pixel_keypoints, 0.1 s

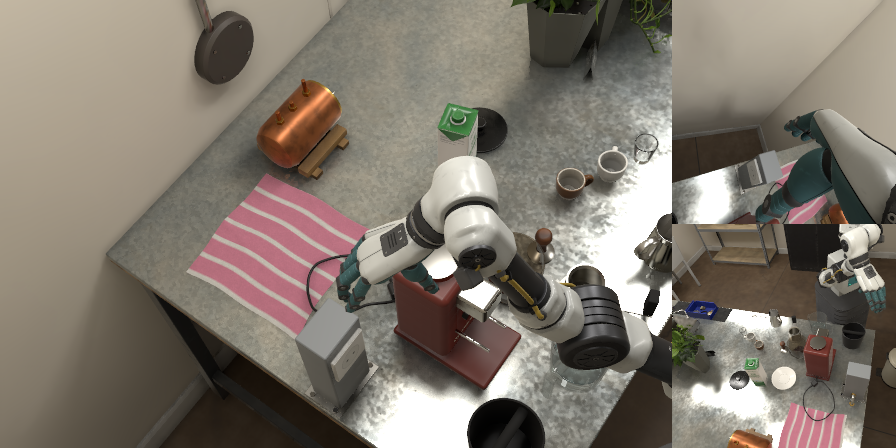R 76 98 1193, 11 54 84, -98 18 1, 96, tips 15 -12 123, 21 106 124, 4 106 125, -13 107 122, -28 104 102. Camera 1629, -11 -51 -85

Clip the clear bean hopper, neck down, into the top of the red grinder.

R543493537585559531507586524
